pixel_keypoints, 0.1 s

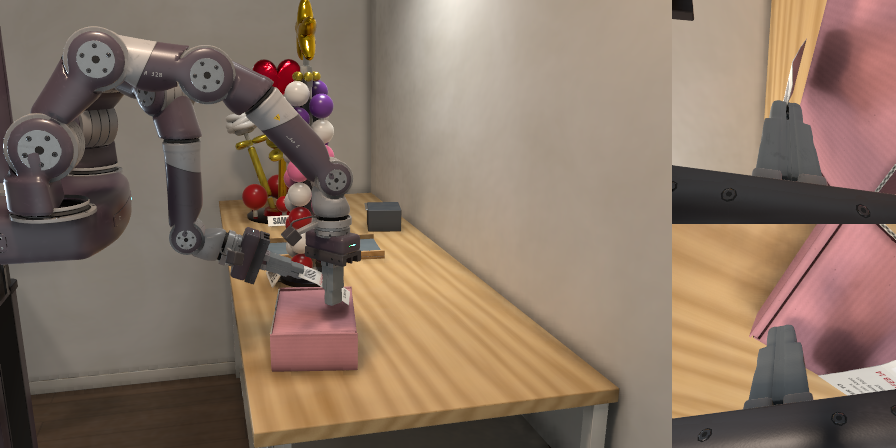R -5 134 1200, 1 97 25, -72 -16 67, 0. L -77 92 1297, 92 32 21, -36 90 24, 0. Base. Camera 572, -1 -97 -25

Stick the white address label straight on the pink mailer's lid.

R497508523502602523494598522 L400568502457591505459582507
